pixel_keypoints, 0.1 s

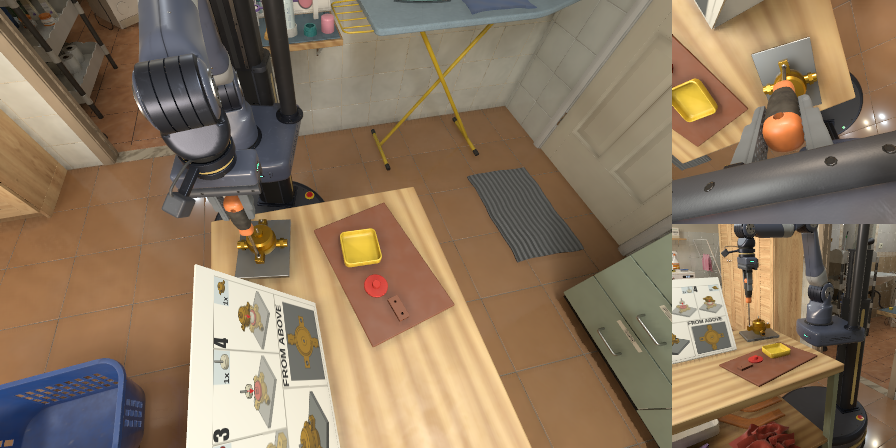R -165 -21 515, 0 52 86, -100 6 -4, 31. Base. Camera 1507, 0 -54 -84

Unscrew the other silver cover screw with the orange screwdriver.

R377408503414479503389481503
